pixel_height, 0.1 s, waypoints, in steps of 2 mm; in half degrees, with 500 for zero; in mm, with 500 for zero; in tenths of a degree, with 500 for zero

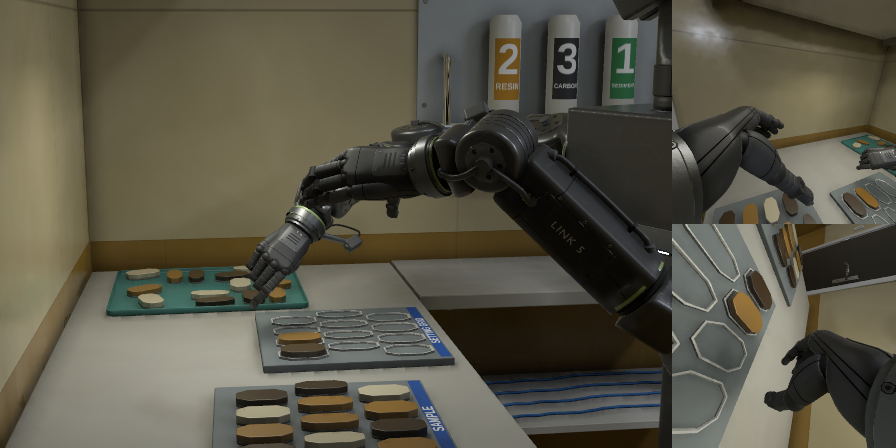R -116 389 1448, -56 82 11, -20 0 -98, 27, tips 13 12 104, 13 67 105, 5 36 62, -9 33 55, -18 33 49. L 18 178 1098, -30 62 73, 94 33 11, 81, tips 13 10 103, 18 -89 104, 3 -89 105, -11 -90 102, -24 -88 86. Base. Camera 1256, 0 19 98, 100 0 0

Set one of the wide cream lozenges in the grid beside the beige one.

R199282433501548500499t500500500i500500500m500500499r500500500l500500500 L351196539500500500500 B500500500
